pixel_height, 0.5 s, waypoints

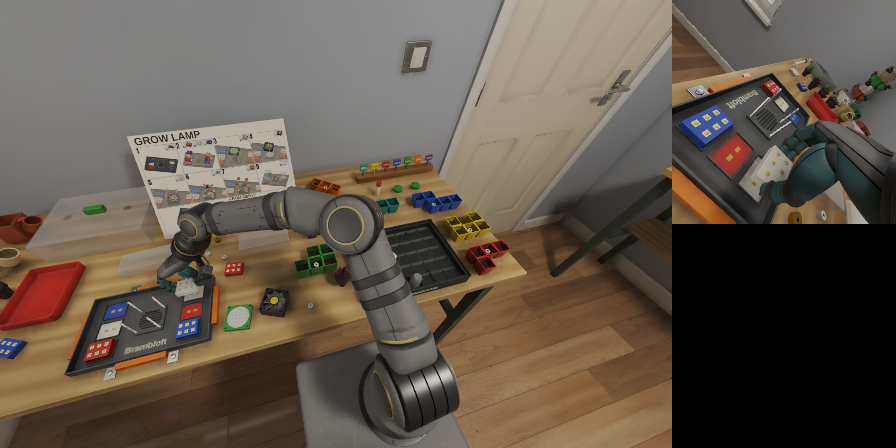R -367 552 299, 0 100 1, -97 0 -26, 40, tips 13 14 104, 18 66 105, 3 66 105. Base. Camera 604, 0 74 67, 100 0 0

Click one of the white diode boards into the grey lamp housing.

R187285042499500499485t504544479i499469489m501483495 B500500500
